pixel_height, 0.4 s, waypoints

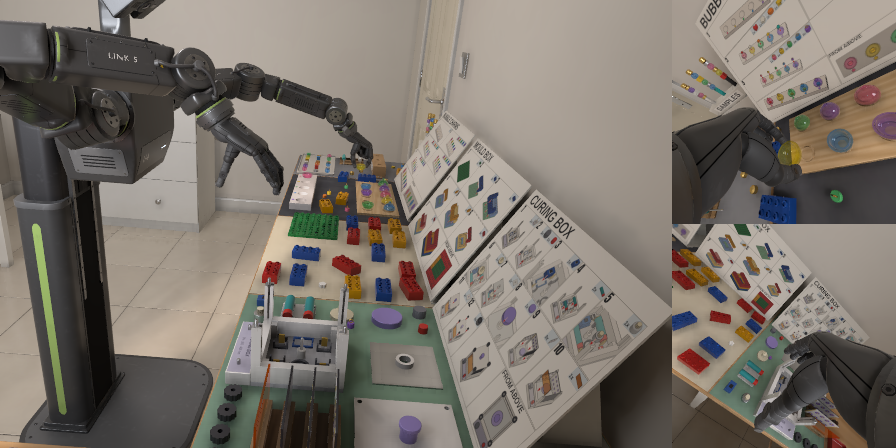R -131 270 849, 0 100 0, 100 0 -2, 81, tips 13 -10 103, 18 89 104, 3 90 105, -11 90 102, -24 88 86. L 118 437 1680, 0 100 1, -94 1 -35, 19, tips 13 -18 104, 13 -60 105, 5 -37 53, -9 -35 48, -18 -34 43. Base. Camera 515, 3 36 93, 100 -8 0

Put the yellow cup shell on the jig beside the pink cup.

R248183245500500500500 L308163082499500500485t501492498i501509498m500500500r500500500l500500500 B500500500
